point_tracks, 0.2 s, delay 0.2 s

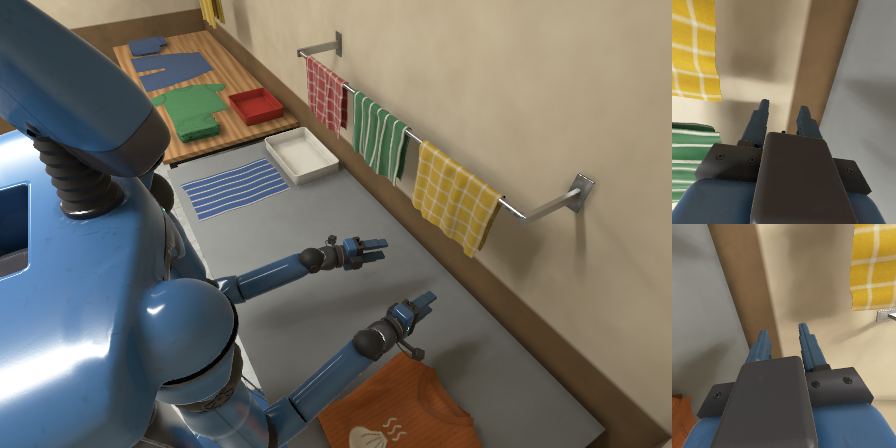R 249 215 1059, 77 -35 53, 9 -77 -64, 42. L 140 78 1202, 95 -13 30, -11 74 67, 42. Base. Camera 1133, -1 -72 -70
0: (396.5, 323.7, 0.996)
1: (424.3, 309.2, 1.079)
2: (429.6, 294.7, 1.040)
10: (343.7, 254.2, 1.166)
11: (378.5, 255.2, 1.223)
12: (382.3, 241.2, 1.181)
base: (0.000, 0.000, 0.000)

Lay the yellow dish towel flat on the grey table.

0: (399.7, 322.5, 1.006)
1: (429.9, 302.4, 1.076)
2: (432.6, 289.9, 1.032)
10: (348.1, 254.1, 1.177)
11: (384.7, 249.6, 1.219)
12: (385.1, 236.3, 1.175)
